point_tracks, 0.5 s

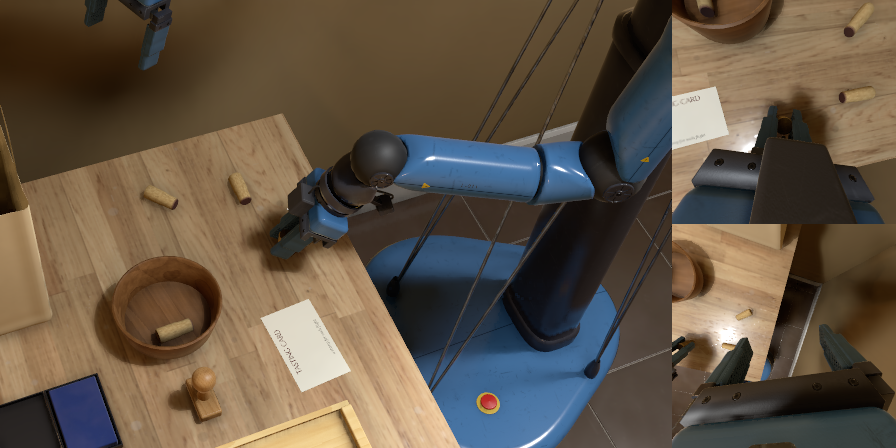R -293 -256 1532, -30 65 70, -75 -61 24, 94. L -77 25 1608, -60 49 63, -7 -82 57, 20. Camera 1359, 10 -58 -81
0: (136.2, -34.9, 1.449)
1: (150.3, 60.1, 1.519)
2: (91.3, 12.5, 1.546)
10: (331.2, 198.0, 1.532)
11: (280.9, 229.0, 1.620)
12: (282.1, 252.3, 1.597)

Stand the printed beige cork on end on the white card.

0: (136.0, -34.7, 1.449)
1: (150.1, 60.2, 1.519)
2: (91.2, 12.7, 1.546)
10: (340.1, 200.1, 1.499)
11: (288.6, 238.2, 1.580)
12: (289.5, 250.0, 1.569)
